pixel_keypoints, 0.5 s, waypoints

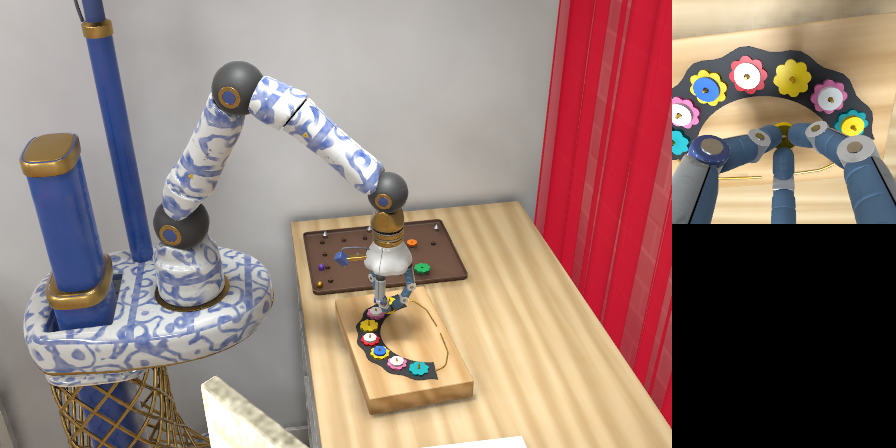R 104 156 1517, 4 85 52, 41 -49 77, 9, tips 0 -11 146, 11 6 147, -13 7 147. Base. Camera 1871, -4 -86 -52

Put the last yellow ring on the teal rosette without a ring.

R577585435574668440578658436t500507497i490494494m510495495 B500500500
